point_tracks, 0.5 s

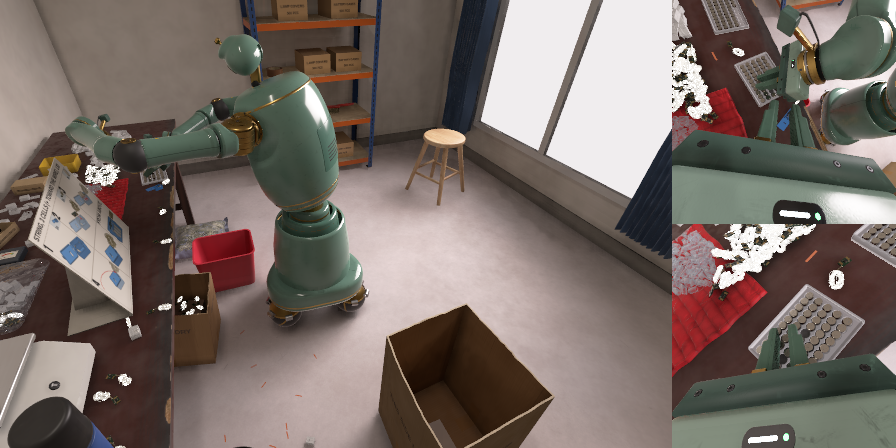R -784 -213 1492, -70 50 52, 18 -58 79, 13. L -759 -255 1326, 18 17 97, 97 14 -21, 17. Base. Camera 1450, 0 -81 -59
0: (160.2, 154.9, 1.430)
1: (145.2, 173.8, 1.479)
2: (150.0, 170.1, 1.505)
10: (104.9, 141.7, 1.210)
11: (135.1, 155.0, 1.322)
12: (126.7, 154.0, 1.330)
base: (0.000, 0.000, 0.000)

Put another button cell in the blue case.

0: (160.7, 156.9, 1.436)
1: (145.6, 175.7, 1.485)
2: (150.3, 172.0, 1.512)
